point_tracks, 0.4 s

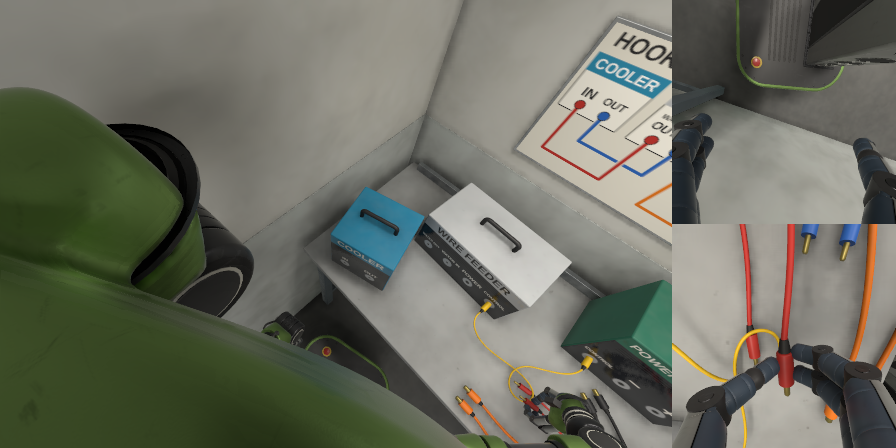R 546 500 749, -2 45 89, -61 70 -37, 10, tips 0 -12 144, 12 15 146, -12 14 147. L -179 468 957, -1 50 87, -54 73 -43, 126, tips 0 75 145, 12 -74 147, -12 -74 147. Base. Head 32 61. Camera 1829, 0 -48 -87
0: (568.4, 412.8, 0.641)
1: (535.7, 400.0, 0.754)
2: (532.0, 410.2, 0.743)
3: (0.000, -0.012, 0.144)
4: (0.012, 0.015, 0.146)
5: (-0.012, 0.014, 0.147)
10: (278.1, 353.5, 0.853)
11: (270.7, 376.6, 0.926)
12: (296.4, 337.6, 0.988)
13: (0.000, 0.075, 0.145)
14: (0.012, -0.074, 0.147)
15: (-0.012, -0.074, 0.147)
base: (0.000, 0.000, 0.000)
head: (0.564, 1.065)

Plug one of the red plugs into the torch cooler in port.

0: (570.8, 413.0, 0.635)
1: (536.9, 401.8, 0.746)
2: (534.4, 408.8, 0.739)
3: (0.000, 0.005, 0.135)
4: (0.012, 0.001, 0.141)
5: (-0.012, -0.002, 0.140)
10: (278.2, 353.4, 0.854)
11: (270.8, 376.6, 0.926)
12: (296.5, 337.6, 0.989)
